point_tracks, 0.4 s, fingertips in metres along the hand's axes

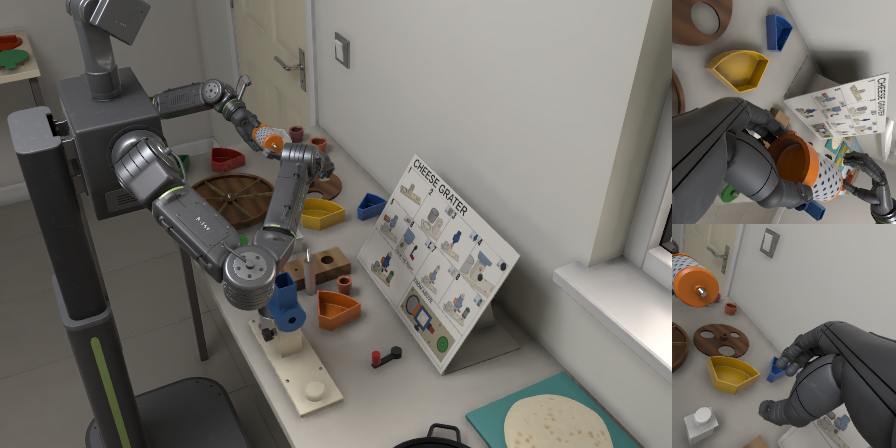R -64 -107 1649, -16 54 82, 50 -67 54, 36, tips 13 15 105, 18 63 105, 4 64 105, -10 64 102, -23 66 92. L -183 -229 1819, 40 38 -83, -53 -64 -56, 48, tips 13 -8 105, 17 -68 105, 3 -69 105, -11 -62 102, -23 -64 92. Base. Camera 1151, -2 -81 -59
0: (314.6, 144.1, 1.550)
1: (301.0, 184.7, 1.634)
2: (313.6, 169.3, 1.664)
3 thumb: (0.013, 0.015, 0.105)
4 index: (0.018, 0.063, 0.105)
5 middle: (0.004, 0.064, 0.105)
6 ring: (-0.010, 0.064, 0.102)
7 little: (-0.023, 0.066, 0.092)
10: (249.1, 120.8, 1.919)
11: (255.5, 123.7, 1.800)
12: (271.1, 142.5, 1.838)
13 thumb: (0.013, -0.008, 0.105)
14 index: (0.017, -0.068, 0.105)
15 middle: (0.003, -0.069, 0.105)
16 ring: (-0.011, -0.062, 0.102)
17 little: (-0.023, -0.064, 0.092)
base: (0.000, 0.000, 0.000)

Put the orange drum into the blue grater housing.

0: (314.2, 143.3, 1.552)
1: (300.6, 183.9, 1.636)
2: (313.2, 168.5, 1.666)
5 middle: (0.004, 0.064, 0.106)
6 ring: (-0.010, 0.065, 0.102)
10: (248.8, 120.5, 1.921)
11: (256.9, 125.4, 1.807)
12: (269.2, 140.1, 1.836)
13 thumb: (0.013, -0.039, 0.098)
14 index: (0.017, -0.050, 0.102)
15 middle: (0.003, -0.057, 0.103)
16 ring: (-0.010, -0.060, 0.102)
17 little: (-0.023, -0.063, 0.092)
base: (-0.008, -0.042, 0.000)
